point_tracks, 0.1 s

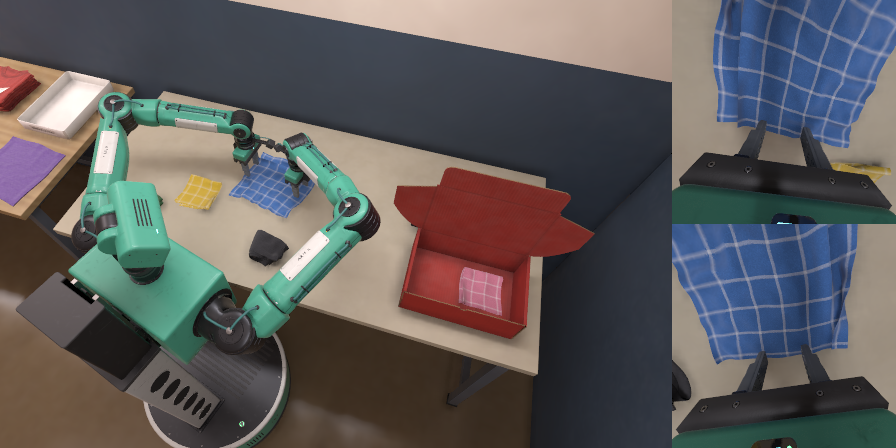R -124 -126 1459, -2 55 84, 49 -72 49, 50. L -307 -207 1507, -2 55 84, -40 76 -51, 51. Base. Camera 2019, 1 -54 -84
0: (298.0, 164.6, 1.359)
1: (294.6, 194.1, 1.442)
2: (305.0, 180.6, 1.476)
10: (245.2, 142.8, 1.407)
11: (245.6, 172.9, 1.489)
12: (255.4, 159.4, 1.525)
base: (0.000, 0.000, 0.000)

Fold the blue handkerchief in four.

0: (298.9, 167.7, 1.378)
1: (295.2, 196.5, 1.461)
2: (306.0, 183.4, 1.495)
10: (246.6, 146.1, 1.425)
11: (247.2, 175.5, 1.508)
12: (256.6, 162.3, 1.543)
